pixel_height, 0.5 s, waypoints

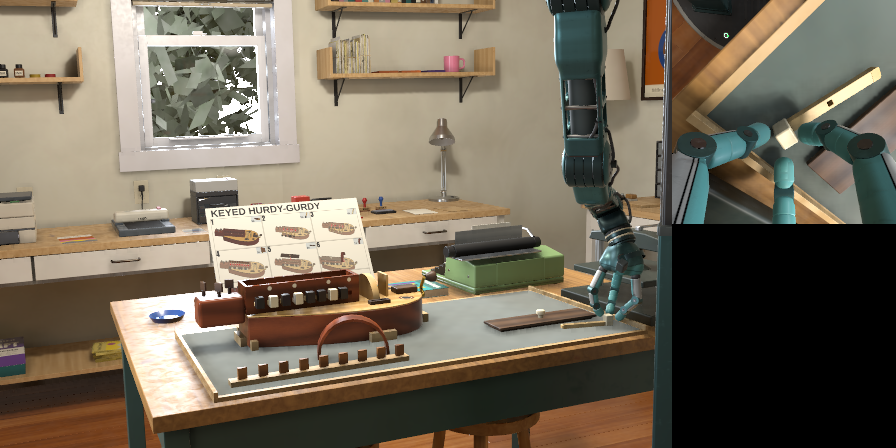R 603 463 1693, -19 98 2, -62 -14 77, 29, tips 0 -23 152, 20 11 152, -20 11 152. Base. Camera 503, 0 14 99, 100 3 0

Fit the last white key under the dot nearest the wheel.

R609314032500500500498t500502500i498498500m502499500 B500500500
